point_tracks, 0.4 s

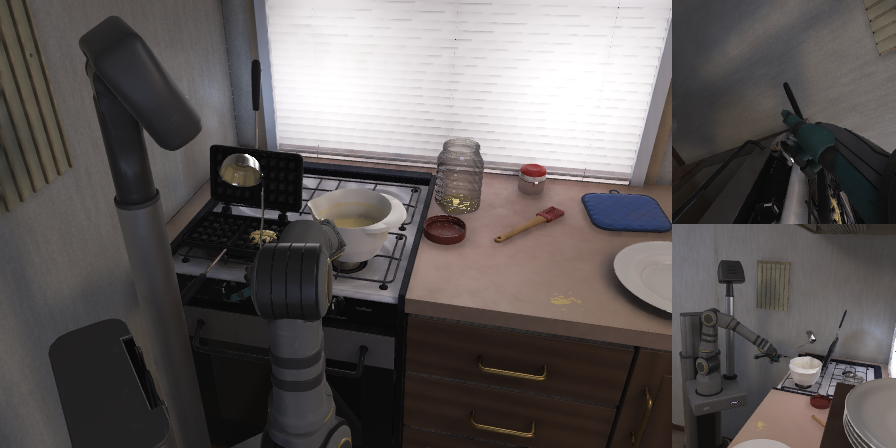R -141 137 1175, -7 65 76, -97 -22 10, 0, tips 53 81 66, 19 39 47, 4 39 46. Camera 730, -3 -85 -52
0: (260.1, 256.9, 1.084)
1: (266.6, 295.9, 1.174)
2: (256.6, 293.5, 1.176)
3: (0.053, 0.081, 0.066)
4: (0.019, 0.039, 0.047)
5: (0.004, 0.039, 0.046)

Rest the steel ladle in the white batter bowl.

0: (234.7, 243.2, 1.060)
1: (229.3, 292.8, 1.132)
2: (220.1, 287.9, 1.136)
3: (0.054, 0.080, 0.067)
4: (0.020, 0.041, 0.046)
5: (0.004, 0.042, 0.044)
